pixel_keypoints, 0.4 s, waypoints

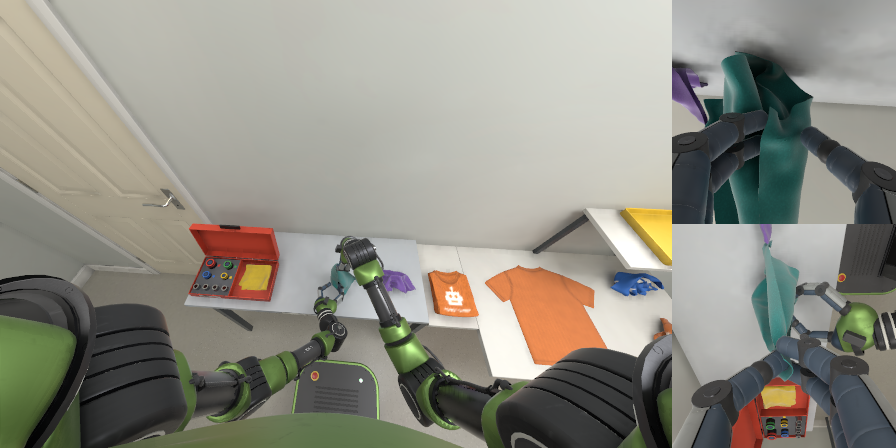R 21 153 847, -21 57 80, 0 81 -58, 0, tips 0 -4 145, 12 3 147, -12 3 147. L -10 276 986, 28 -45 85, -95 -25 19, 26, tips 0 22 146, 12 -21 147, -12 -21 146. Base. Camera 1036, 0 -59 -81

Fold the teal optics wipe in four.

R513536500504555500505563500t500521488i500482490m500482490 L488623500494591499500593501t500492500i500508500m500507500 B500500500
